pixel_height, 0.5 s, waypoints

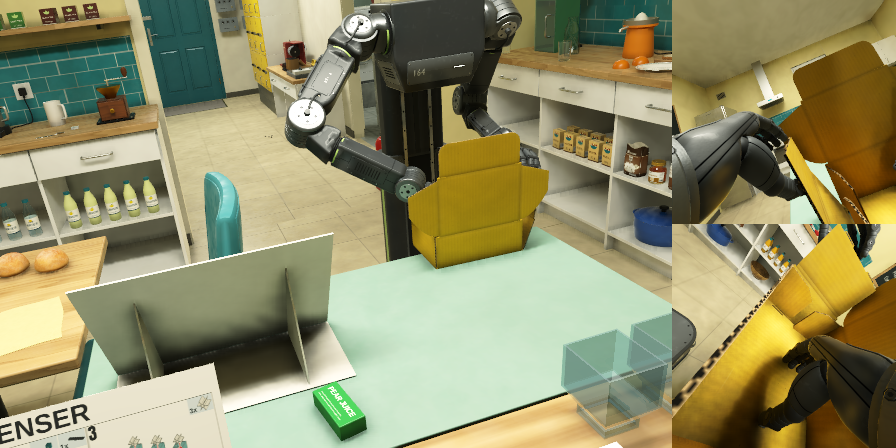R 228 622 1255, 2 99 -11, 100 -1 7, 68, tips 12 -2 104, 17 80 105, 4 79 105, -11 80 102, -23 81 89. L 410 486 1336, -15 62 -77, -28 72 64, 56, tips 11 -5 105, 18 -74 105, 3 -74 105, -10 -75 103, -24 -76 91. Base. Camera 636, -4 39 92, 99 11 0

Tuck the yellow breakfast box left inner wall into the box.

R452249004500500500497t501503501i501499500m500501500r500499500l500500500 L506201097509544501501t502500500i500500500m500500500r500500500l500500500 B500500500
